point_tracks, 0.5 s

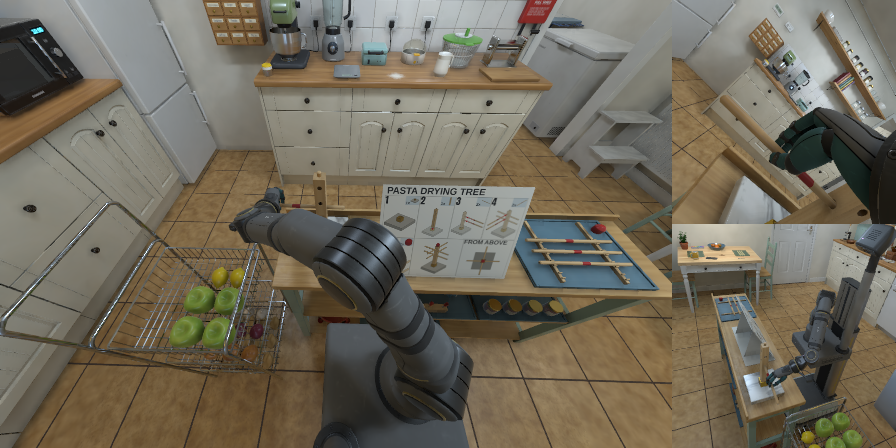R -177 -59 698, 7 22 97, 5 -97 22, 7, tips 12 30 104, 17 49 105, 4 50 105. Base. Camera 687, 0 -62 -78
0: (263.5, 190.0, 0.582)
1: (277.7, 208.2, 0.695)
2: (278.7, 199.9, 0.701)
3: (0.012, 0.030, 0.104)
4: (0.017, 0.049, 0.105)
5: (0.004, 0.050, 0.105)
base: (0.000, 0.000, 0.000)

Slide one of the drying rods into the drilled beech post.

0: (280.2, 190.1, 0.571)
1: (289.8, 207.4, 0.686)
2: (290.3, 201.1, 0.691)
3: (0.014, 0.044, 0.099)
4: (0.017, 0.041, 0.101)
5: (0.004, 0.045, 0.103)
